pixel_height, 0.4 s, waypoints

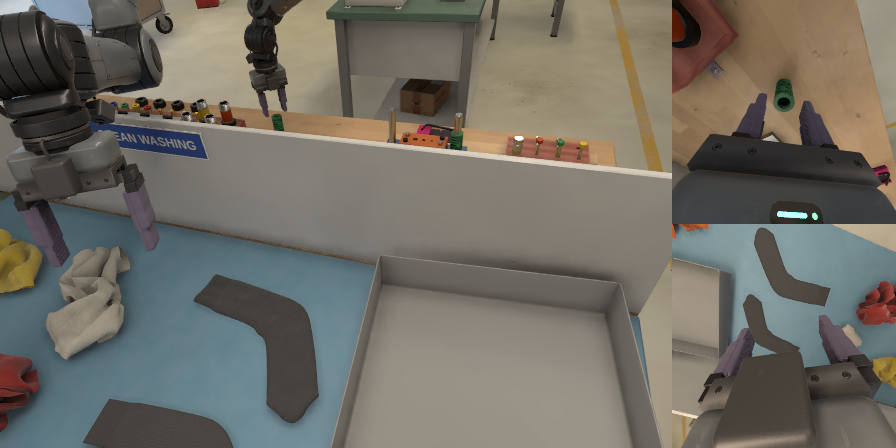R -300 342 376, 4 97 -24, -99 0 -16, 94. L -244 634 1247, 0 100 0, 90 0 43, 47. Base. Camera 727, -6 66 75, 100 9 0

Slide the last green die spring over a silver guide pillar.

L276118060500500500500 B500500500
